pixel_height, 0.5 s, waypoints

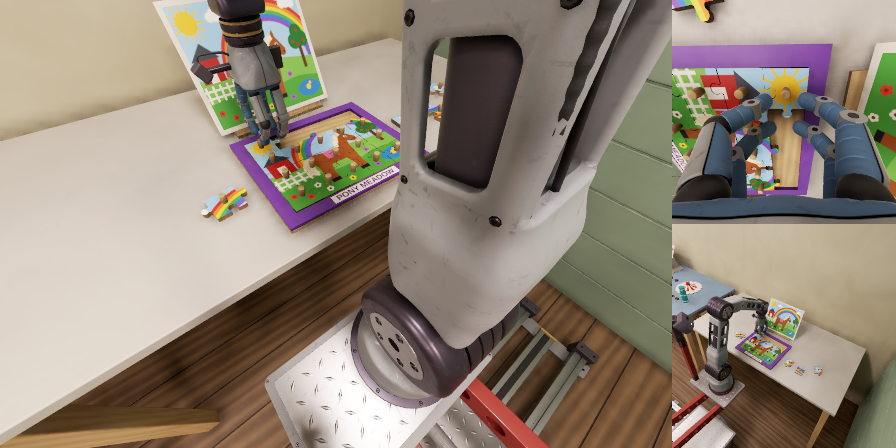R -136 275 450, 1 100 0, -59 1 81, 27, tips 18 -20 147, 18 23 147, -18 18 146, -18 -18 147. Base. Camera 328, 0 79 61, 100 0 0

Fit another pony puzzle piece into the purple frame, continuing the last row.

R310100081500490501489t501502500i500495500m500500501r500499500 B500501500
